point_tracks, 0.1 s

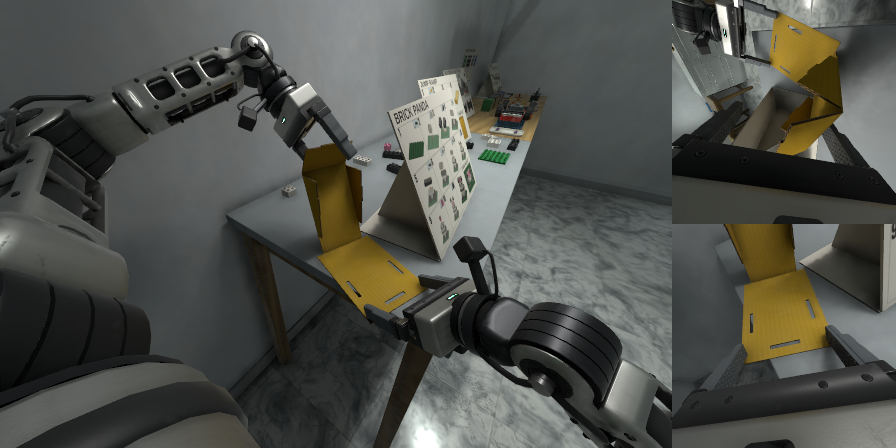R 106 119 397, -42 5 90, 86 -30 42, 110. L -5 -112 439, 63 74 22, -43 10 90, 110. Base. Head 38 36. Camera 344, 0 -81 -58
0: (466.1, 317.0, 0.288)
1: (368.0, 312.7, 0.370)
2: (426.8, 279.1, 0.424)
10: (287.7, 105.9, 0.412)
11: (319.0, 172.0, 0.497)
12: (349.0, 148.6, 0.380)
base: (0.000, 0.000, 0.000)
head: (0.661, 0.620)

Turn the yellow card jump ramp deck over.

0: (463.6, 319.7, 0.294)
1: (368.1, 316.8, 0.376)
2: (426.2, 283.3, 0.430)
10: (297.9, 109.5, 0.381)
11: (330.1, 179.0, 0.466)
12: (366.3, 155.7, 0.349)
